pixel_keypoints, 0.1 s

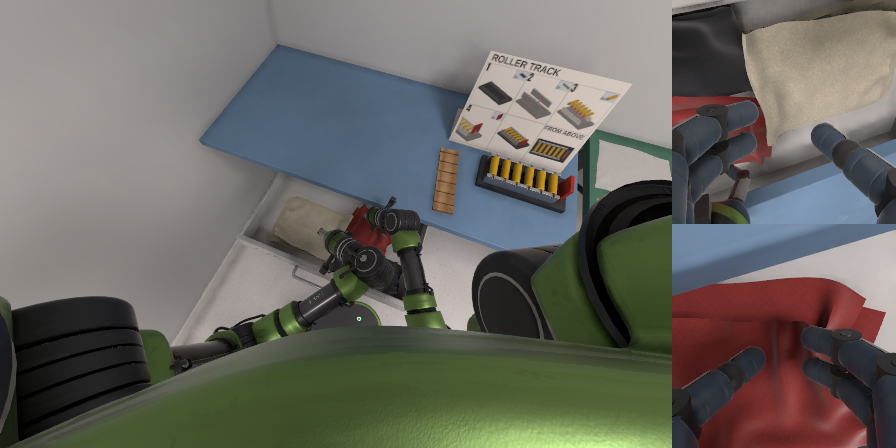R 160 5 923, 17 20 97, 84 49 -25, 23, tips 0 -21 145, 12 20 147, -12 19 147. L -5 58 754, -13 4 99, -78 -63 -8, 35, tips 0 27 145, 12 -25 147, -12 -26 147. Base. Head -9 66. Camera 1584, 0 -41 -91

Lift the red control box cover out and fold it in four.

R541490508534495508547506505t500498500i500502500m500502500 L503530500489518500505537501t500500500i500500500m500501500 B500500500
